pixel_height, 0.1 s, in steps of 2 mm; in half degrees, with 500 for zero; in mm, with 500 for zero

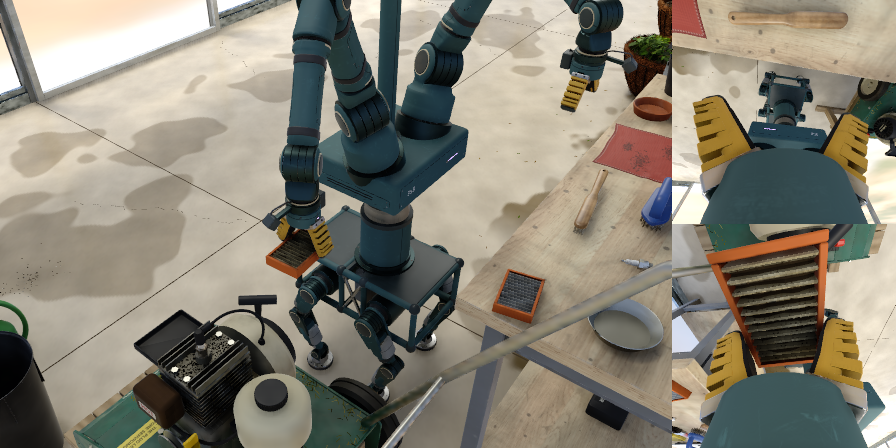R -72 817 974, 0 100 0, -82 0 57, 70. L 553 651 1281, 0 100 0, -62 0 -78, 87. Camera 1819, -1 62 79, 100 1 0

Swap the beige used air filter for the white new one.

R330239501501499499490 L578099584500500500501
